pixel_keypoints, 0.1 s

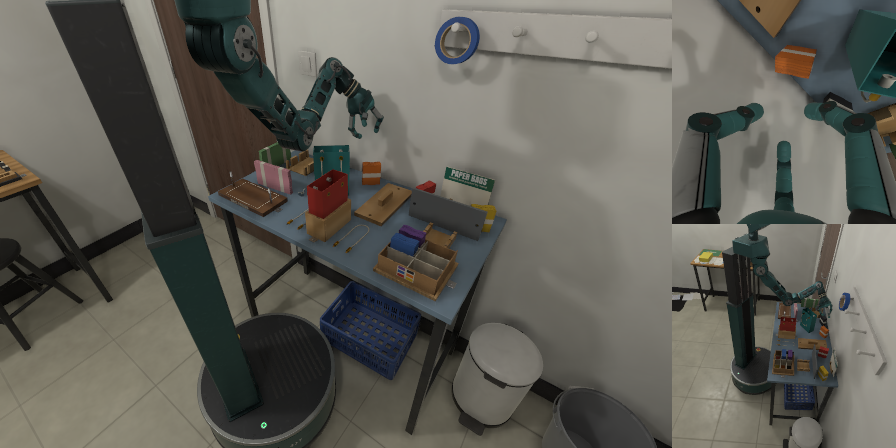R 111 -347 1197, 27 56 78, -90 -13 41, 54, tips 0 -35 153, 31 18 153, -31 18 153. Base. Camera 680, -2 -79 -61

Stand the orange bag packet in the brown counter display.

R522315500541357498519357502t500500500i500500500m500500500 B505500470
